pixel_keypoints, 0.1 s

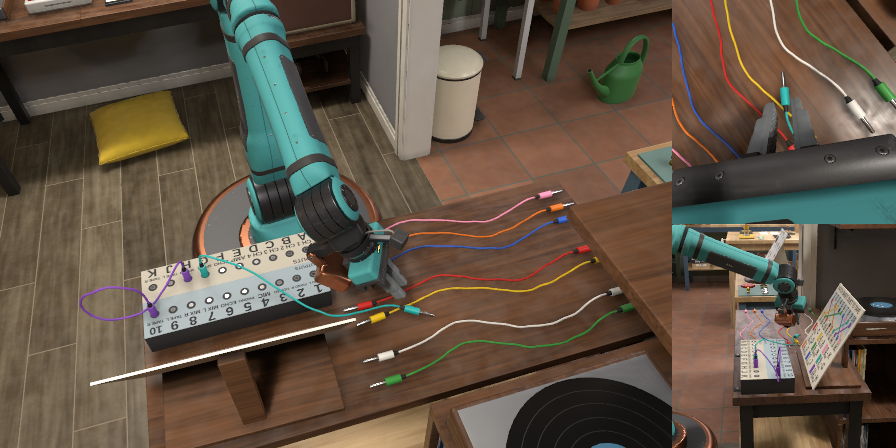R 113 114 1026, 57 61 55, -15 74 -66, 17. Camera 1726, -6 -67 -74

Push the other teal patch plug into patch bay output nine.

R534550530570596526567623524
